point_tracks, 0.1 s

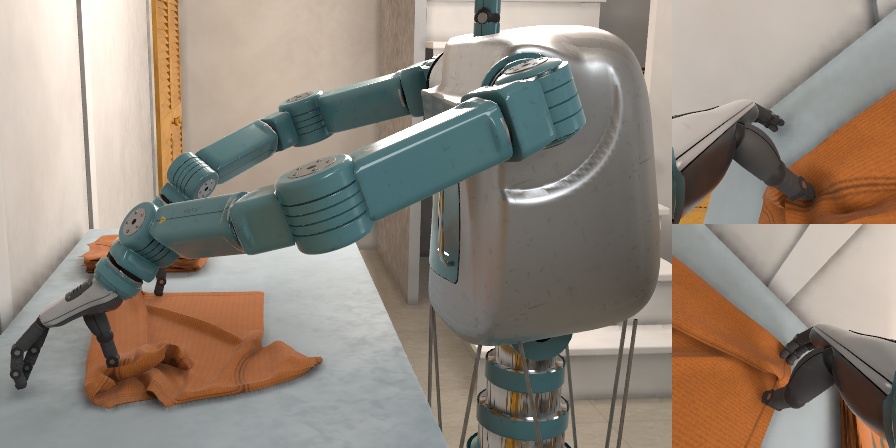R -349 115 1531, 1 98 22, -100 3 -8, 57, tips 15 11 124, 21 83 125, 4 83 125. L -355 199 1157, -7 98 20, 96 2 27, 96, tips 16 10 123, 22 -105 124, 4 -106 125. Base. Camera 1247, 1 -98 -22
0: (132.0, 222.0, 1.504)
1: (158.5, 287.8, 1.534)
2: (114.0, 289.4, 1.528)
3: (0.015, 0.011, 0.124)
4: (0.021, 0.083, 0.125)
5: (0.004, 0.083, 0.125)
10: (68.6, 286.2, 1.133)
11: (112.8, 371.8, 1.173)
12: (21.5, 374.5, 1.142)
13: (0.016, 0.010, 0.123)
14: (0.022, -0.105, 0.124)
15: (0.004, -0.106, 0.125)
base: (0.000, 0.000, 0.000)

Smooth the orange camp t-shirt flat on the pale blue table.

0: (131.7, 223.1, 1.505)
1: (159.0, 288.7, 1.534)
2: (114.0, 290.6, 1.529)
4: (0.021, 0.083, 0.126)
5: (0.004, 0.085, 0.125)
10: (60.0, 289.2, 1.130)
11: (103.5, 375.4, 1.170)
12: (11.7, 377.2, 1.139)
13: (0.016, 0.008, 0.123)
14: (0.021, -0.105, 0.124)
